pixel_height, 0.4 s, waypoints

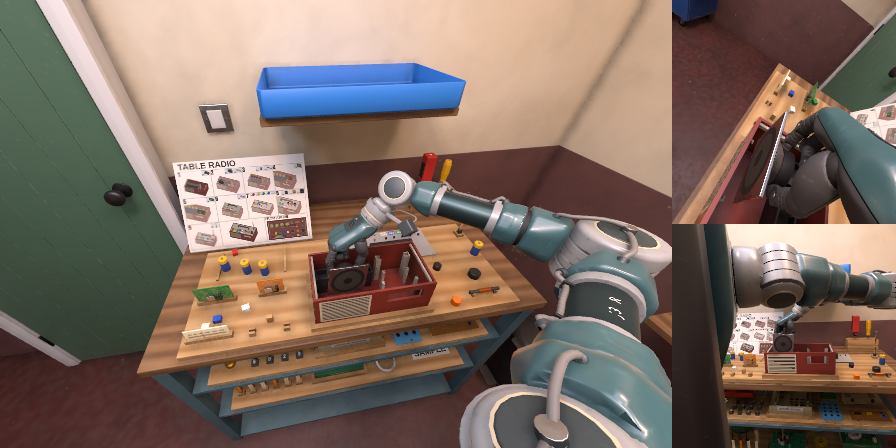R 18 460 379, -5 99 -13, -98 -7 -17, 24, tips 13 20 124, 16 72 125, 6 45 63, -10 43 56, -22 42 51. Base. Head -31 40. Camera 628, 0 64 77, 100 0 0

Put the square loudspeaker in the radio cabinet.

R343274163494506499485t505528493i503473491m500500500r500499500l501500500 B500500500
